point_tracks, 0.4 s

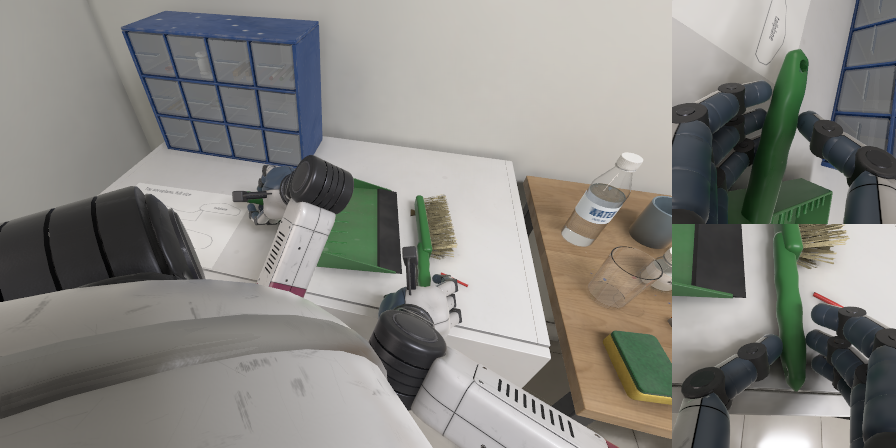R 140 117 557, 32 -7 94, 94 -11 -33, 17, tips 0 -10 144, 23 29 147, 0 25 150, -23 29 146. L -148 -53 683, -55 1 84, -4 -100 -2, 21, tips 0 19 144, 23 -18 146, 0 -19 146, -23 -12 146. Camera 1273, 0 -72 -69
0: (411.5, 318.3, 0.444)
1: (407.9, 294.2, 0.563)
2: (431.0, 293.2, 0.551)
3: (0.000, -0.010, 0.144)
4: (0.023, 0.029, 0.147)
5: (0.000, 0.025, 0.150)
6: (-0.023, 0.029, 0.146)
10: (287.3, 191.6, 0.583)
11: (261.6, 186.8, 0.683)
12: (262.5, 206.8, 0.684)
13: (0.000, 0.019, 0.144)
14: (0.023, -0.018, 0.146)
15: (0.000, -0.019, 0.146)
16: (-0.023, -0.012, 0.146)

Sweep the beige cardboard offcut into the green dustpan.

0: (421.1, 310.5, 0.434)
1: (418.1, 287.4, 0.552)
2: (432.4, 286.7, 0.545)
3: (0.000, 0.000, 0.139)
5: (0.000, 0.012, 0.147)
10: (287.2, 191.7, 0.582)
11: (261.7, 190.3, 0.683)
12: (262.3, 203.1, 0.683)
13: (0.000, 0.014, 0.143)
14: (0.023, -0.015, 0.146)
15: (0.000, -0.013, 0.144)
16: (-0.023, -0.009, 0.145)
